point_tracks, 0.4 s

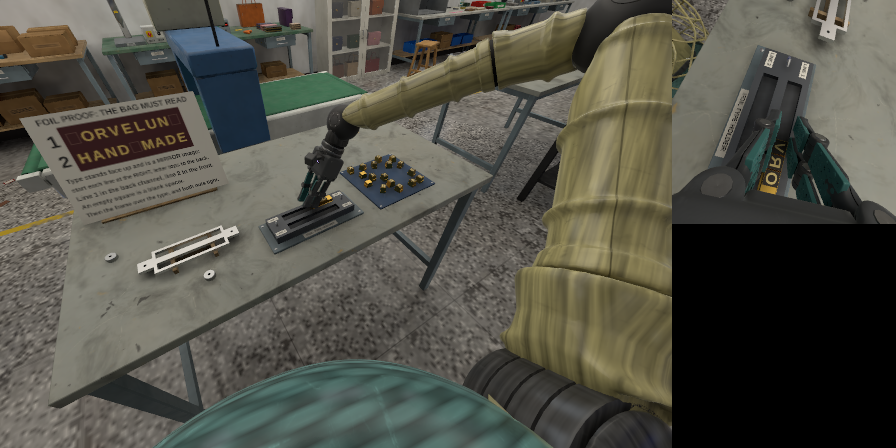R -78 -73 738, -42 80 43, -54 -60 58, 19. Base. Camera 541, 0 -70 -72
0: (325.0, 161.2, 0.686)
1: (311.7, 201.7, 0.726)
2: (305.3, 194.5, 0.749)
base: (0.000, 0.000, 0.000)

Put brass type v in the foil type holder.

0: (325.0, 161.5, 0.687)
1: (313.1, 203.5, 0.723)
2: (304.3, 193.4, 0.755)
